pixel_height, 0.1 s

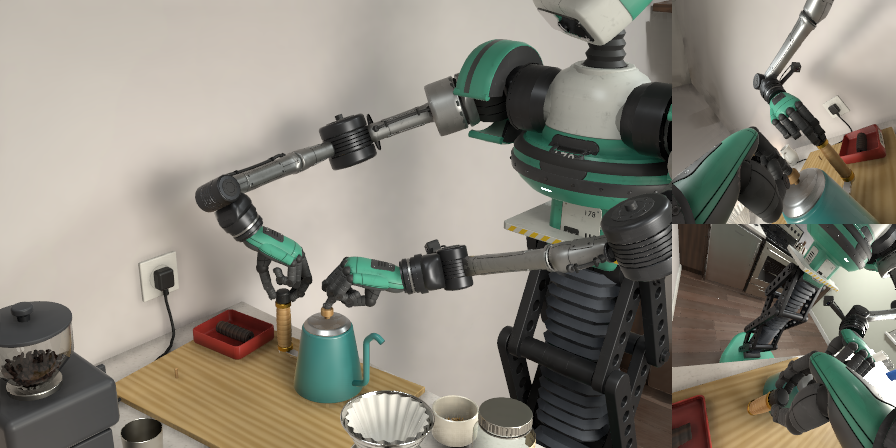R -104 648 1321, -1 100 1, 100 1 4, 21, tips 15 29 124, 24 64 125, 6 64 125, -10 40 66, -21 39 59. L -17 639 1251, -65 76 4, 76 65 -5, 0, tips 21 -44 80, 17 -51 125, 6 -44 75, -10 -40 66, -22 -39 60. Base. Camera 811, 0 37 93, 100 1 0

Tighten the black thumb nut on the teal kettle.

R281292162500534500484t500505499i500498500m500498500l500500500 L331308164500500499500t500499500i500504498m500500501r500500501l500500500 B500500500
